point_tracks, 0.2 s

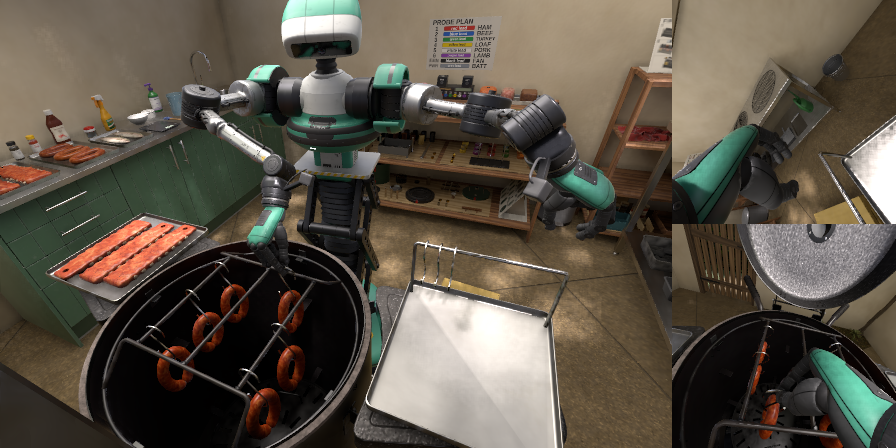R -116 99 738, 33 88 33, -63 47 -62, 0, tips 13 43 124, 17 51 126, 6 46 63, -10 43 56, -22 42 51. L 403 5 585, 18 59 79, -92 -19 35, 31, tips 15 -23 125, 24 -69 126, 7 -70 125, -10 -40 66, -21 -39 59. Base. Camera 1566, -6 -83 -56
0: (260.1, 219.6, 0.698)
1: (285.5, 265.6, 0.744)
2: (278.8, 270.6, 0.731)
3: (0.013, 0.043, 0.124)
4: (0.017, 0.051, 0.126)
5: (0.006, 0.046, 0.063)
6: (-0.010, 0.043, 0.056)
7: (-0.022, 0.042, 0.051)
10: (596.0, 177.9, 0.491)
11: (549.4, 223.0, 0.595)
12: (583.6, 228.8, 0.576)
13: (0.015, -0.023, 0.125)
14: (0.024, -0.069, 0.126)
15: (0.007, -0.070, 0.125)
16: (-0.010, -0.040, 0.066)
17: (-0.021, -0.039, 0.059)
base: (0.000, 0.000, 0.000)

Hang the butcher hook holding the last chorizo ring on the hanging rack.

0: (263.4, 224.2, 0.700)
1: (288.7, 269.7, 0.746)
2: (282.1, 274.8, 0.733)
3: (0.016, 0.055, 0.120)
4: (0.018, 0.039, 0.121)
5: (0.006, 0.046, 0.062)
6: (-0.010, 0.043, 0.057)
10: (596.0, 177.9, 0.491)
11: (549.4, 223.0, 0.594)
12: (583.5, 228.8, 0.576)
15: (0.007, -0.071, 0.125)
16: (-0.010, -0.040, 0.065)
